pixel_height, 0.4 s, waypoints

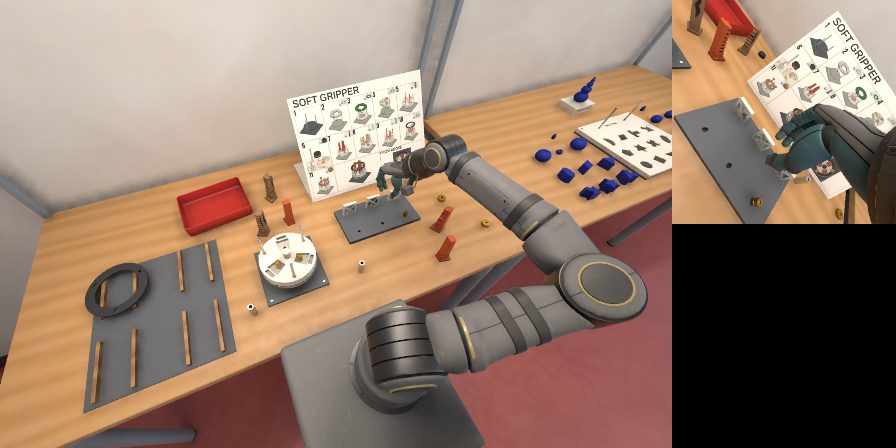R 137 545 512, 0 100 0, -61 0 79, 22, tips 13 22 105, 18 57 106, 3 56 105. Base. Camera 662, 0 80 59, 100 0 0

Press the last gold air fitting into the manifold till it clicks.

R408203063500499500499t500500500i500500500m500500500 B500500500
